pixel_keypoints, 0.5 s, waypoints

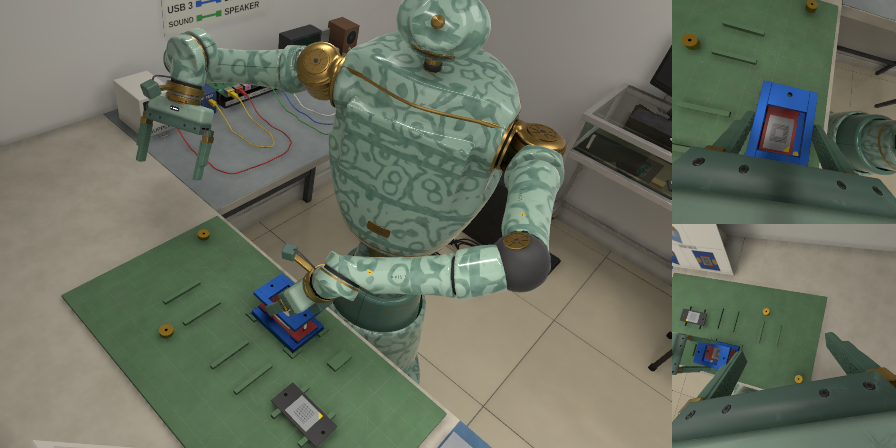R -316 -114 1004, -27 94 22, -94 -31 16, 110. L -98 151 1076, -52 29 80, 68 -43 60, 79. Base. Camera 935, 13 -73 -68

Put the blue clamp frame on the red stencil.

R347317500 L480600509468600505436634511 B500500500
